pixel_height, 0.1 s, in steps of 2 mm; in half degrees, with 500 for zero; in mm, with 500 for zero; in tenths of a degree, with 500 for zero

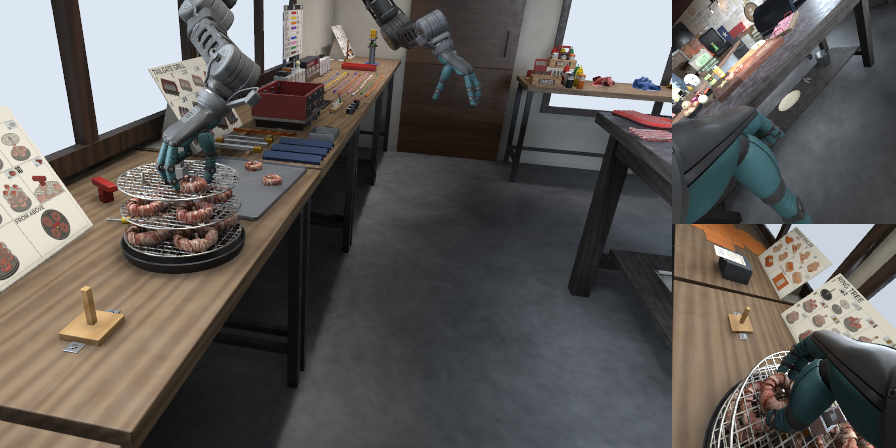R -261 333 904, 0 100 1, -83 0 -56, 47, tips 14 15 125, 24 77 126, 7 76 126, -11 43 56. L 368 266 1522, 0 100 0, -86 0 52, 96, tips 15 12 123, 21 -106 124, 4 -106 125, -13 -107 122. Base. Camera 1368, 2 42 91, 100 -5 0

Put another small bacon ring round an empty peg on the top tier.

R190179517500500500505t501497500i499504500m500504500r500500500 L453098551 B500500500
